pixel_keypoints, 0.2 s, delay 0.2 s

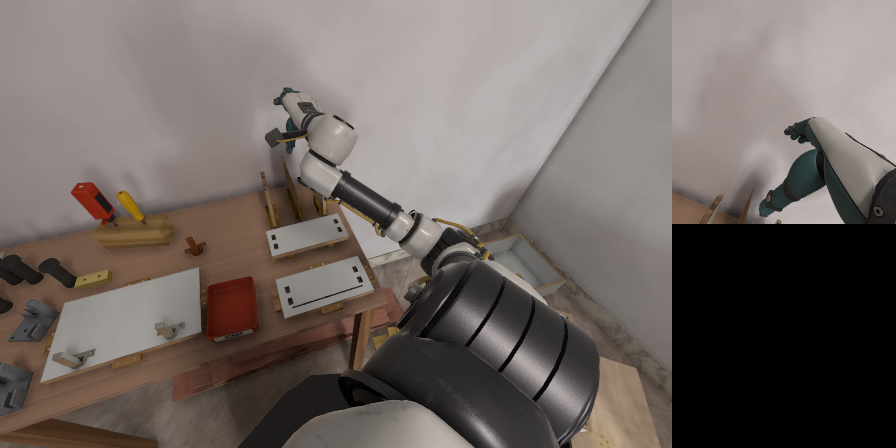R -123 -236 682, -43 8 90, -21 -98 -1, 96, tips 15 -12 123, 21 106 124, 4 106 125, -13 107 122, -28 104 102. Base. Head -49 48. Camera 723, 0 -67 -75

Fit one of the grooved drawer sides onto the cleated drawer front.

R450334511438396511437325512
